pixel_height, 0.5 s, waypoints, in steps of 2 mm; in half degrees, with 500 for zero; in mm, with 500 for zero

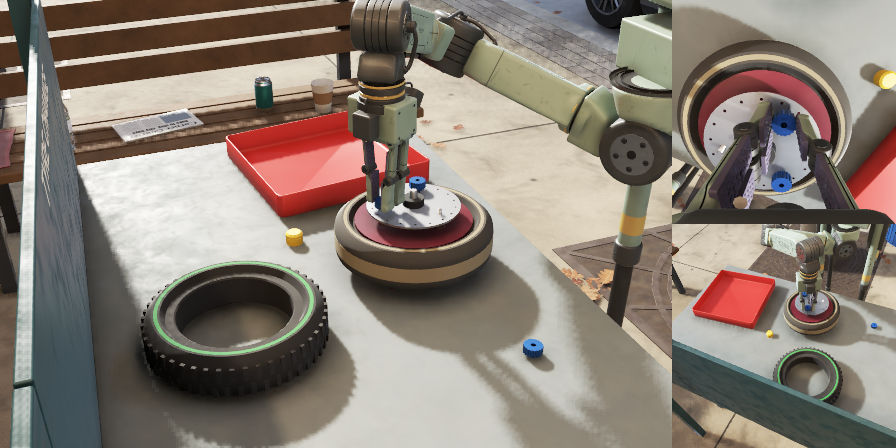R 49 536 1037, 0 100 0, -76 0 65, 23. Camera 1547, -2 49 87, 100 4 0

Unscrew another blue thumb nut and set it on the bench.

R382190506500542500515
